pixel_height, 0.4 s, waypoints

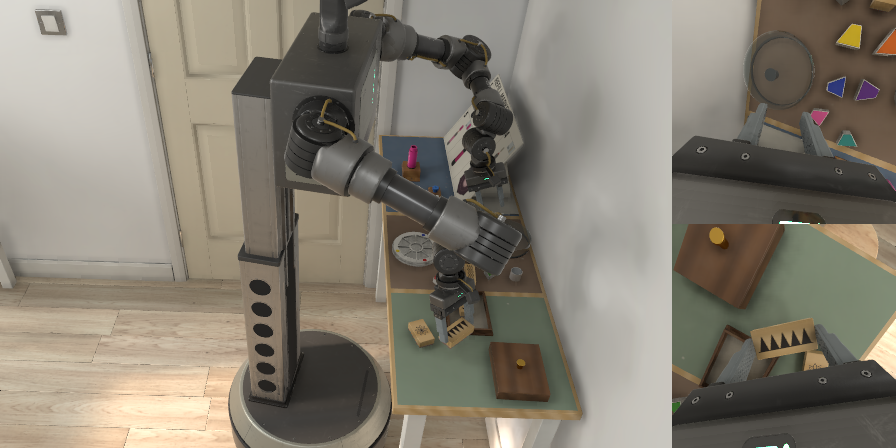R 323 1211 1041, 20 95 -24, -76 0 -64, 82. L 481 1172 1479, 33 94 -8, -94 33 1, 47. Base. Camera 1285, 2 65 76, 100 -3 0

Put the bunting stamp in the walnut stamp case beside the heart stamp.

R468306078501446499490 L491203113 B500500500
